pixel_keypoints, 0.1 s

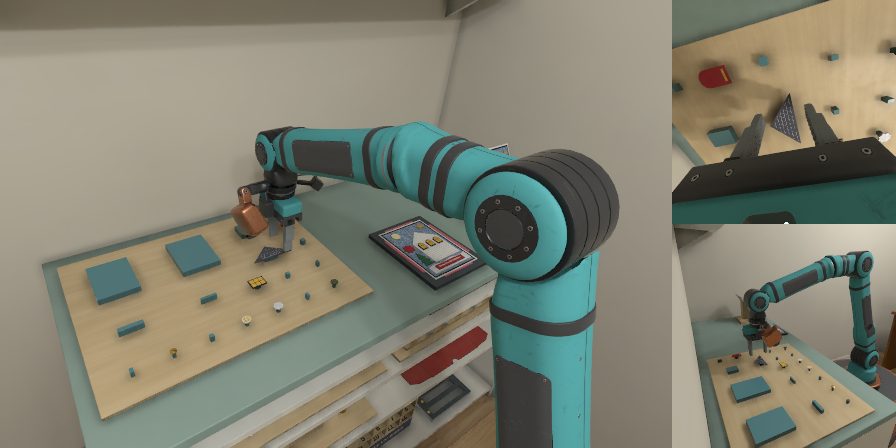R -130 33 987, -7 83 55, 59 48 -65, 56. Camera 1417, 8 -83 -55

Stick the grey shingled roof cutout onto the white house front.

R434455496426510496442534496
